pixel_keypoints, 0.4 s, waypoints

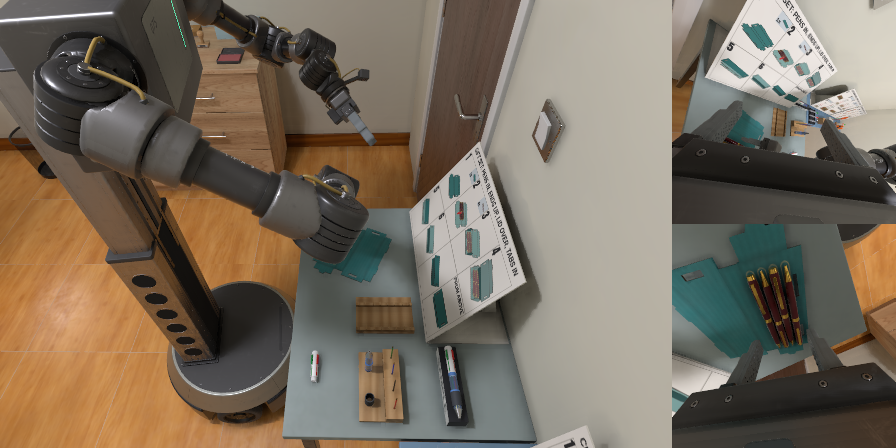R 8 18 1134, 18 38 91, -89 -32 31, 62. L 82 -210 1004, 61 79 0, -15 12 -98, 110. Camera 923, -3 -66 -75

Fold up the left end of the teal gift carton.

R494482500 L511357563545413614519416589
